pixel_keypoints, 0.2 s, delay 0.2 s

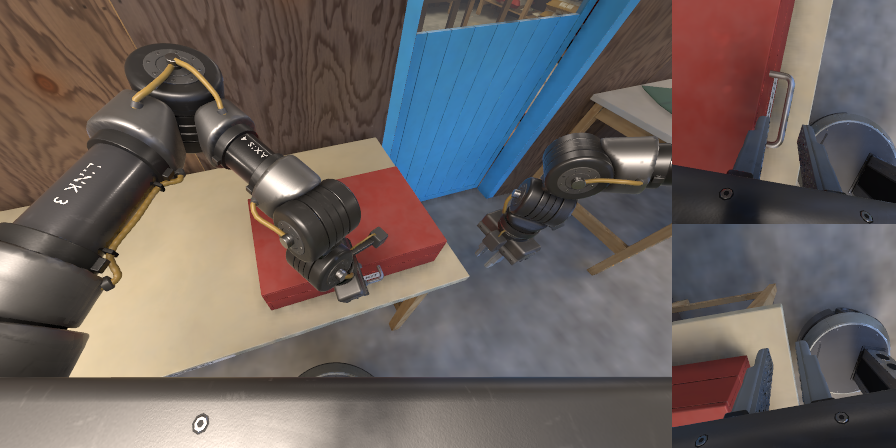R 370 82 618, 0 59 81, 36 76 -55, 24. L 50 111 544, 36 30 88, 29 86 -41, 29. Base. Head 0 54. Camera 675, 0 -59 -81

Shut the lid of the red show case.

R675507500636528516659568484 L503550440531597434516536469
